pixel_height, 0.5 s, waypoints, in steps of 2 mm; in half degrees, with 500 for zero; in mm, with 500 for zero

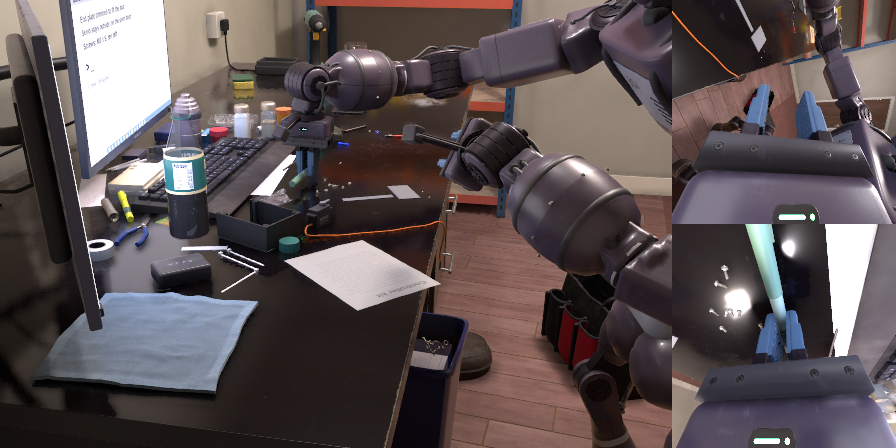R -58 468 1501, -1 100 0, -95 -1 31, 10. L 186 338 1150, -16 27 95, 45 -83 31, 35. Camera 1247, 0 37 93, 100 0 0

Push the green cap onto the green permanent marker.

R307174382500500500513 L484168452500500500500
